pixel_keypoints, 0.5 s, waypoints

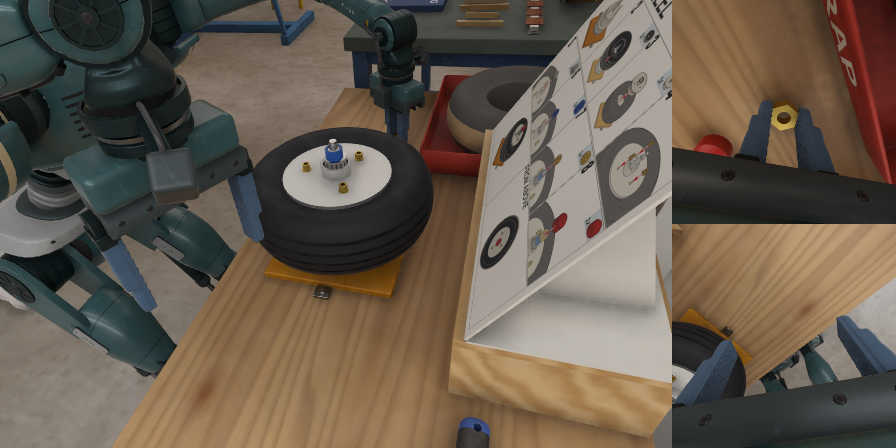R -116 29 405, 11 75 65, -73 50 -46, 97. L 126 -185 972, 10 76 65, 56 50 -66, 23. Base. Camera 529, -10 -75 -65

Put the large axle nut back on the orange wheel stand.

R313367499 L555195401561295417553291401 B500500500
